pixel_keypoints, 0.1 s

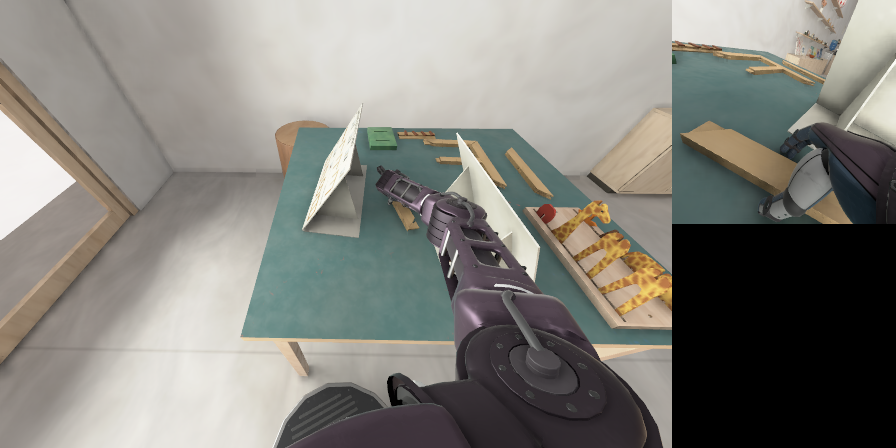R 234 -83 831, -8 34 94, 98 -15 14, 58, tips 12 4 104, 19 75 105, 6 74 105, -8 34 55, -18 33 50. Base. Head -24 48. Camera 1382, 0 -67 -75

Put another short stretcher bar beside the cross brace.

R574441500553467501569463499t501507500i499496500m499498500r500500500l500500500 B500500500 E501500
